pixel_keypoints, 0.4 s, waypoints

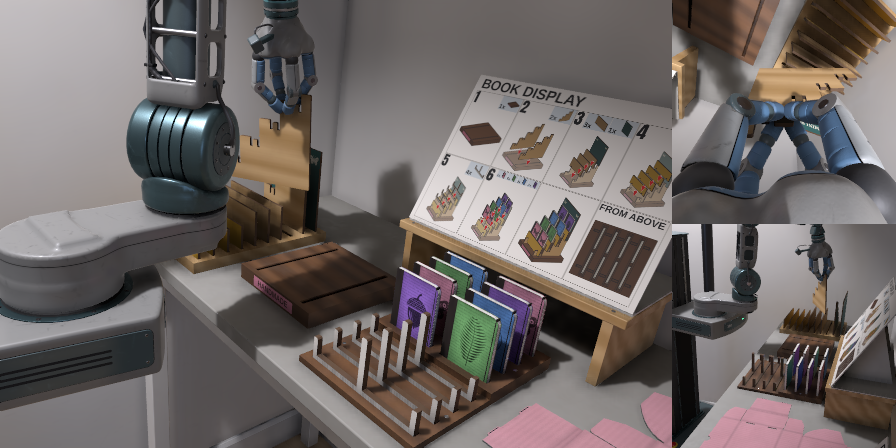R -94 -224 1069, 0 84 54, -39 -49 78, 7, tips 0 -12 155, 12 0 156, 0 14 156, -14 0 156. Base. Camera 492, 8 -93 -36

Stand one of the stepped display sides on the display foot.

R481251479480353483473347474t500520487i468500476m499467475r533500475 B500500500
